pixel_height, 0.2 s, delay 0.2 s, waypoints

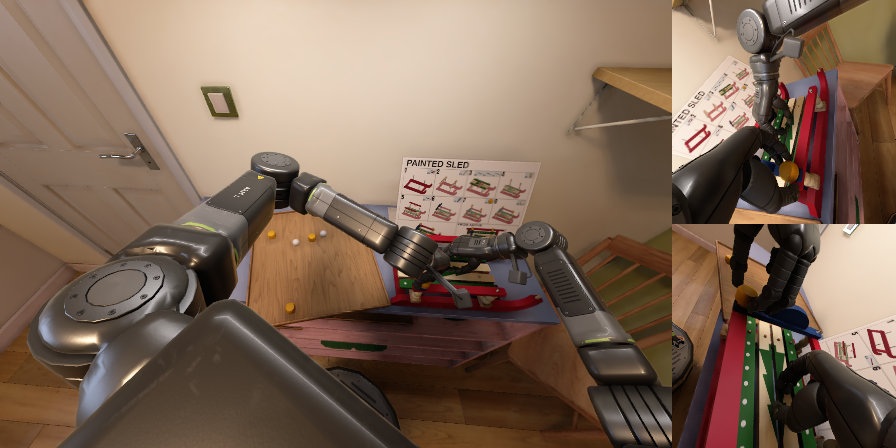R 345 580 337, 0 100 1, -83 0 56, 16, tips 15 31 124, 23 62 125, 7 62 125, -10 40 66, -22 39 59. L 220 513 262, 0 100 -1, -82 0 -58, 32, tips 15 -23 125, 23 -70 125, 6 -71 125, -10 -40 66, -21 -39 59. Base. Head 34 49. Camera 659, 0 75 66, 100 0 0

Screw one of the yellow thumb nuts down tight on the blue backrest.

R452271061499500501514t497486502i500500500m499500500r500500500l500500499 L424279147501449500501t501500500i500500500m500499500r500500500l500500500 B500500500 E499500
